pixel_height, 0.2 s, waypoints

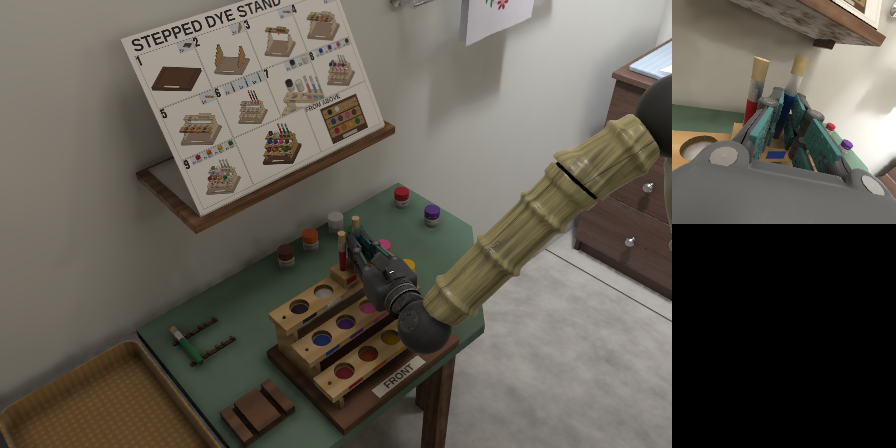R 11 778 882, -43 3 90, 90 -2 43, 13. Base. Camera 976, -3 63 77, 100 4 0

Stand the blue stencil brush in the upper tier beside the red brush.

R359252185502500502487 B500500500
